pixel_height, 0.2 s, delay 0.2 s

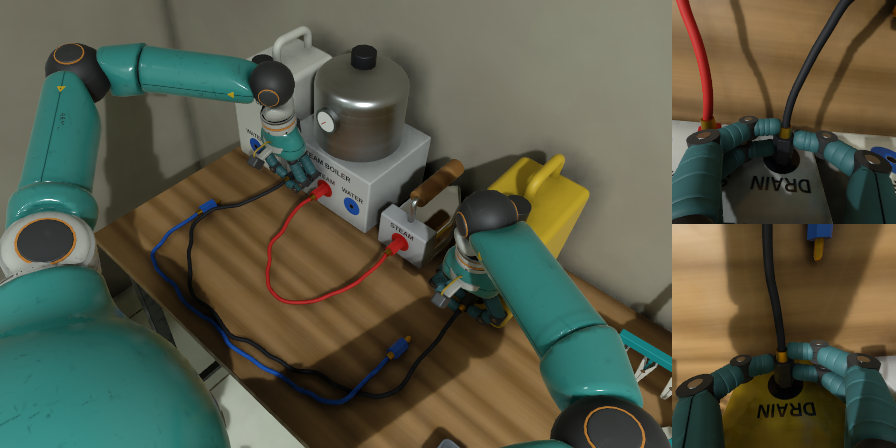R 223 719 478, 9 99 9, -71 0 70, 11, tips 0 -17 129, 12 9 131, -12 14 130. L -68 720 764, 8 99 10, -77 0 64, 11, tips 0 16 129, 12 -9 131, -12 -15 130. Base. Camera 762, 2 74 67, 100 -3 0

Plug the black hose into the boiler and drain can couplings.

R463306043500500500489t500521486i500481488m500483490 L289180041500500500517t500508502i500485500m500493501
